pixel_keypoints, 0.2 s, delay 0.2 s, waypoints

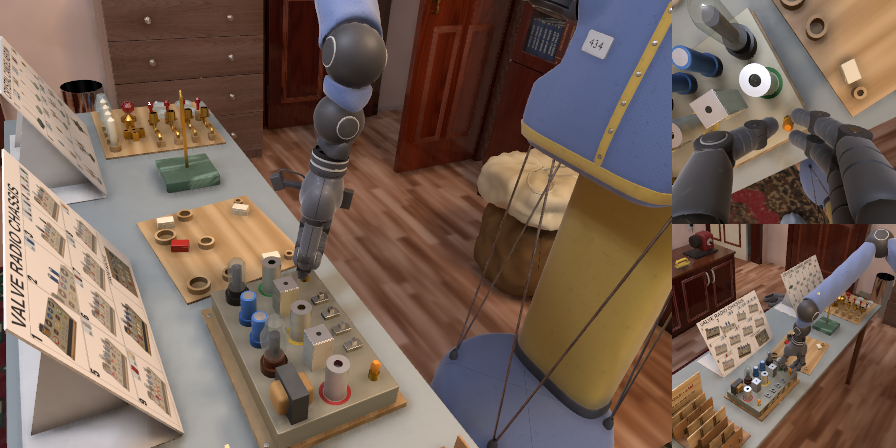R -52 66 905, -22 85 48, 10 -47 88, 13, tips 0 -18 177, 15 18 178, -15 17 178. Base. Camera 651, 8 -83 -55

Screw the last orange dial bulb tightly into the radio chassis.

R484466502472561506468548498t500499500i500500500m500501500 B500500500
